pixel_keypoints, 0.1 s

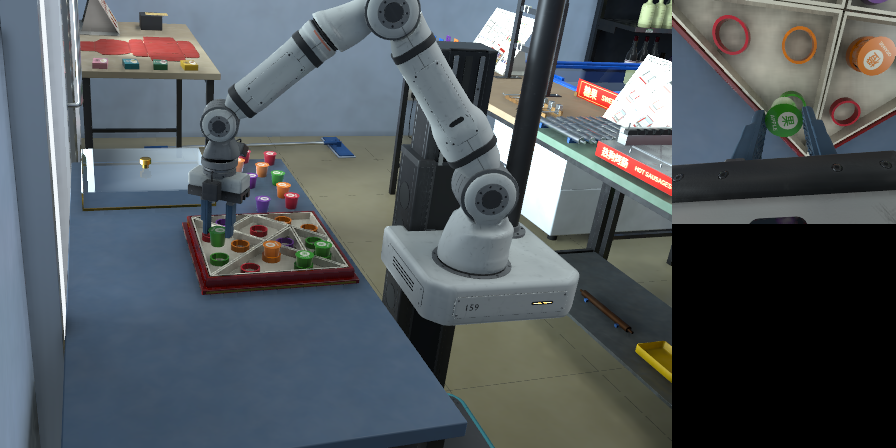R -235 10 1448, -9 91 41, 96 19 -21, 37. Base. Camera 1478, 9 -91 -40

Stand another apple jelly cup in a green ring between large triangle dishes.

R384428494372509493395516494 B500500500
